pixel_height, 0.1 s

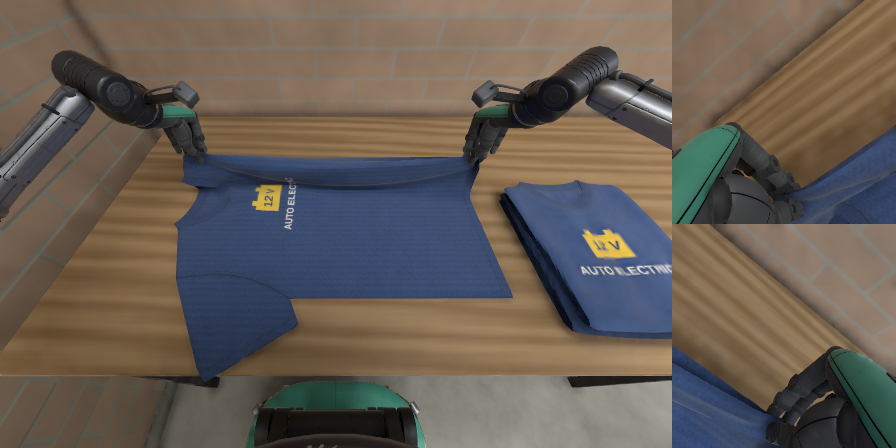R 300 338 443, 0 100 -2, 0 2 100, 1, tips 15 38 125, 22 54 126, 4 53 126, -13 47 122, -28 49 109. L -302 339 446, 1 100 0, 1 0 -100, 0, tips 15 -36 125, 21 -51 126, 5 -50 126, -12 -47 122, -28 -49 110. Base. Head 0 42. Camera 447, 0 80 60, 100 0 0

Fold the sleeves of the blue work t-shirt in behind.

R466153097500500500499t506540478i497476488m501487493r500500500l500501500 L204152097500500501500t506457476i497525488m500514493r500499500l500500500 B500500500
